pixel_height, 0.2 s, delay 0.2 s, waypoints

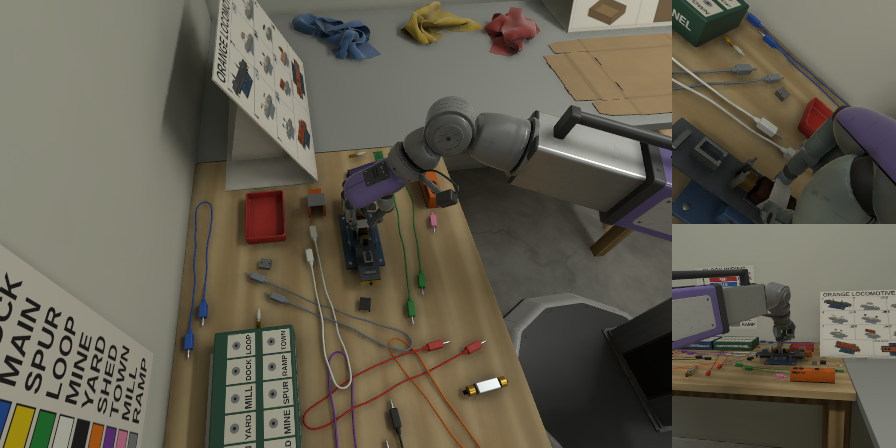R 51 568 384, 0 100 0, -99 0 -12, 0, tips 15 35 121, 16 63 122, 7 33 80, -8 29 72, -17 30 63. Base. Camera 625, 0 83 56, 100 0 0

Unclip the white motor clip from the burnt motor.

R362220066500501499501t505534479i506465484m500499494r500498494l501500496 B500500500
